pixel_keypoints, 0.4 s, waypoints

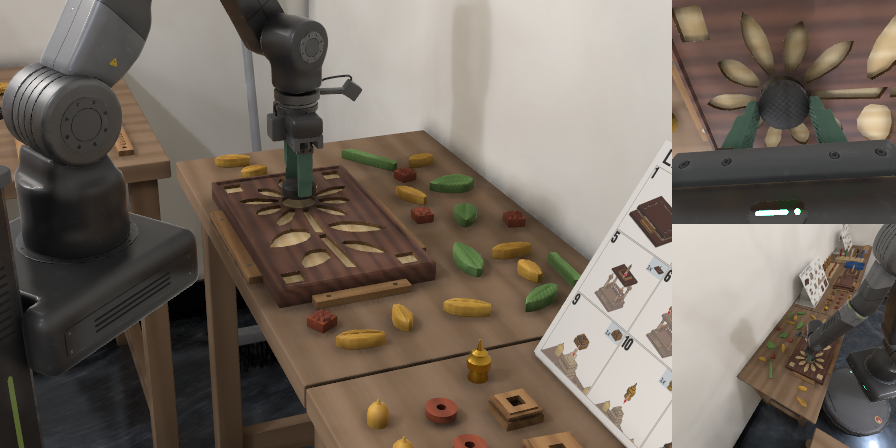R -59 -68 1558, 0 90 44, 34 41 -85, 53. Camera 679, 0 -90 -44

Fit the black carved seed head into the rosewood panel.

R460333503455429501468453504
